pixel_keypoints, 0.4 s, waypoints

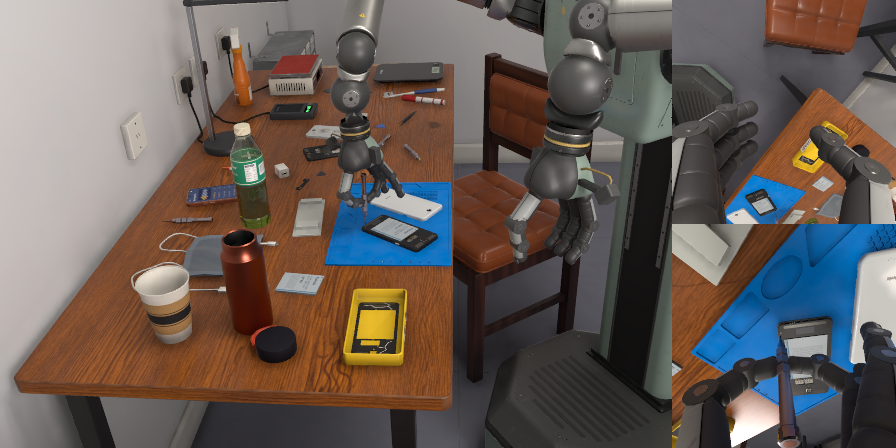R 60 -41 1483, 14 89 44, 73 -39 56, 5, tips 0 -13 129, 23 81 144, 0 10 131, -23 81 144. L 288 34 1012, -8 90 42, -91 10 -40, 52, tips 0 36 145, 23 -34 146, 0 -34 146, -23 -34 146. Base. Camera 770, -8 -87 -49

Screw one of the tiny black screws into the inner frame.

R518390495527472500525465502t500521484i500501500m500467467r500501500 L722416500685539501723531499t500500500i500500500m500500500r500500500 B500500500
